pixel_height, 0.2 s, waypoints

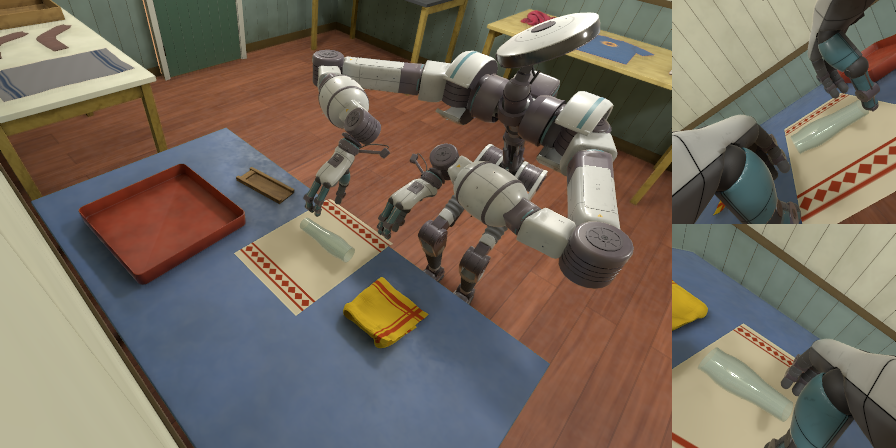R 33 783 880, -9 99 -9, -70 -13 -70, 76, tips 21 10 153, 30 105 155, 6 106 155. L 223 807 816, -24 94 -24, 67 34 66, 43, tips 22 -26 154, 30 -90 155, 5 -90 154. Base. Camera 877, 5 70 71, 100 -8 0

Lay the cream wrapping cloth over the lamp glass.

R327194091493500506499t500499500i500500500m500500500 L389227070500500500499t500500500m500500500 B500500500
